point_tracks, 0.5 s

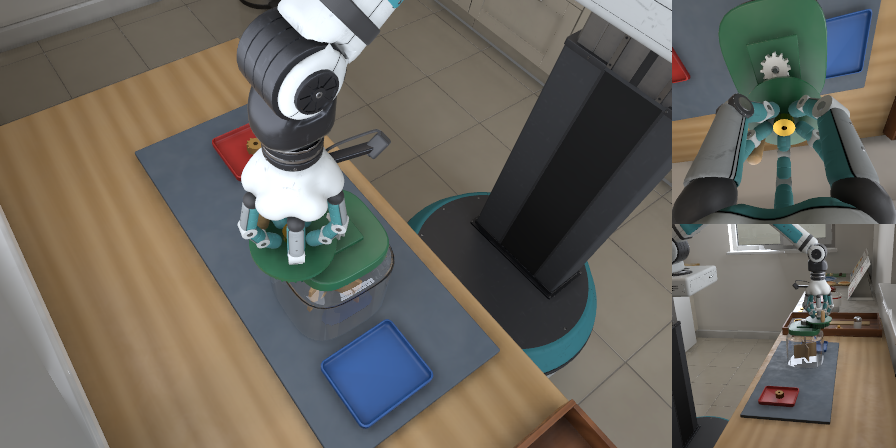R -51 10 634, -6 55 83, -50 70 -50, 30, tips 0 -23 146, 22 -7 146, 13 19 146, -14 19 146, -22 -7 145. Base. Camera 766, 6 -55 -83
0: (291.9, 167.6, 0.535)
1: (303.7, 216.7, 0.647)
2: (281.2, 246.4, 0.622)
3: (0.000, -0.023, 0.146)
4: (0.022, -0.007, 0.146)
5: (0.013, 0.019, 0.146)
6: (-0.014, 0.019, 0.146)
7: (-0.022, -0.007, 0.145)
base: (0.000, 0.000, 0.000)

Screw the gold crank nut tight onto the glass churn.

0: (291.5, 167.4, 0.534)
1: (283.4, 215.9, 0.645)
2: (302.5, 247.2, 0.622)
7: (-0.022, -0.006, 0.145)
